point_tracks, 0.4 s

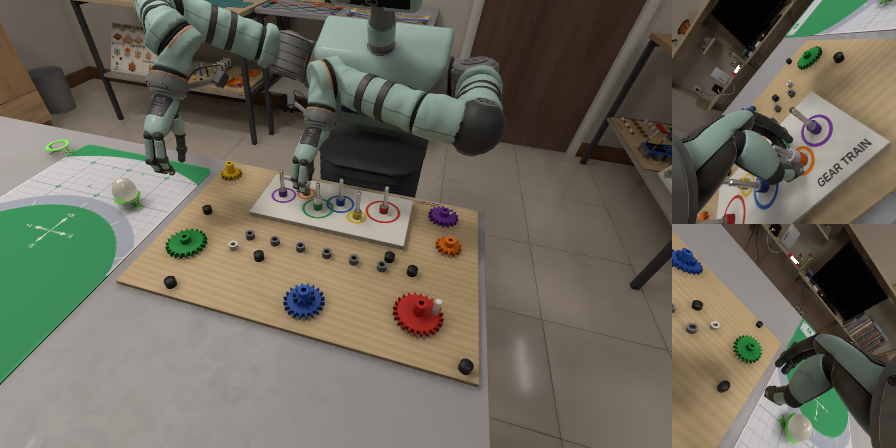R -290 -110 635, -3 74 67, -29 64 -71, 27, tips 12 19 104, 20 59 105, 6 59 106. L -63 -86 730, -4 74 67, 29 -64 71, 28, tips 13 -18 104, 20 -59 105, 5 -59 106. Base. Camera 482, 3 -74 -67
0: (152.0, 95.9, 0.554)
1: (181.3, 155.0, 0.652)
2: (165.0, 168.5, 0.618)
3: (0.012, 0.019, 0.104)
4: (0.020, 0.059, 0.105)
5: (0.006, 0.059, 0.106)
10: (303.2, 127.8, 0.649)
11: (308.6, 175.0, 0.747)
12: (300.4, 188.0, 0.713)
13: (0.013, -0.018, 0.104)
14: (0.020, -0.059, 0.105)
15: (0.005, -0.059, 0.106)
base: (0.000, 0.000, 0.000)

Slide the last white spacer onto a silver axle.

0: (152.0, 95.9, 0.554)
1: (181.4, 155.0, 0.652)
2: (165.0, 168.5, 0.618)
5: (0.006, 0.059, 0.105)
10: (305.3, 110.9, 0.623)
11: (311.2, 162.1, 0.721)
12: (302.7, 175.1, 0.686)
13: (0.013, -0.019, 0.104)
14: (0.019, -0.060, 0.106)
15: (0.005, -0.060, 0.106)
